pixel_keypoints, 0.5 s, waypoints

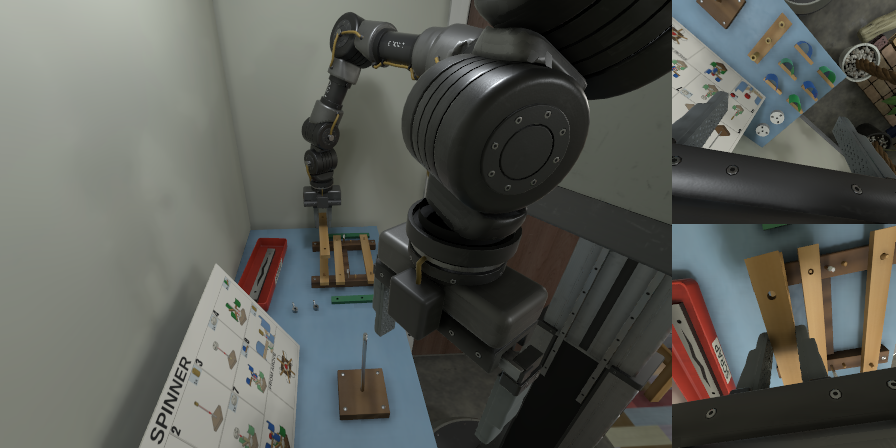R -40 -1 1057, 1 86 51, 100 -5 6, 25. L 83 125 297, 1 85 53, 56 43 -71, 110. Base. Camera 687, -1 -85 -53

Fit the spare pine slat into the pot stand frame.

R515464525511513524517513523 L615547501 B501500500
